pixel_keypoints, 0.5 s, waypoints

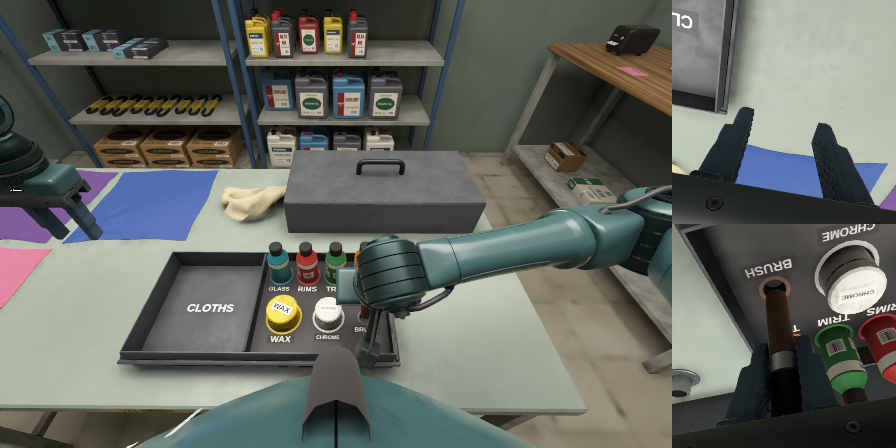R 55 120 490, 0 33 94, -100 -1 0, 20. L -439 12 486, -1 71 70, -100 -2 1, 48. Base. Head 0 45. Camera 539, 0 -71 -71

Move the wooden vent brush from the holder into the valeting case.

R541596526541609520521608520 B500500500 E500499
